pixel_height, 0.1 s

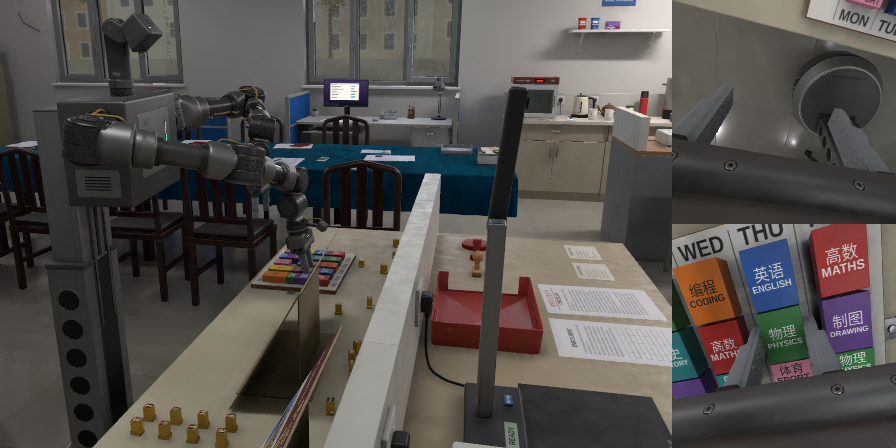R -84 645 1739, 22 97 -5, -21 0 -98, 37. L -259 534 2027, 1 100 0, -21 0 -98, 95. Base. Camera 678, 0 28 96, 100 0 0

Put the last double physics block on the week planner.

R308270032500500500515 L260210144 B500500500
